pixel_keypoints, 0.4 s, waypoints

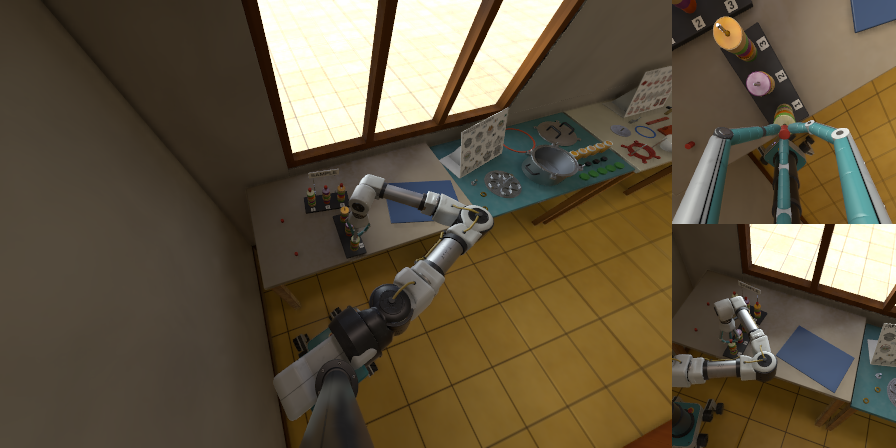R 93 54 1042, 1 48 88, 72 60 -33, 13, tips 0 -12 199, 12 7 199, -12 7 199. Base. Camera 1096, 0 -48 -88

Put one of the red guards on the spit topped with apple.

R521497500515510502522520497t500497500i502502500m498501500 B500500500
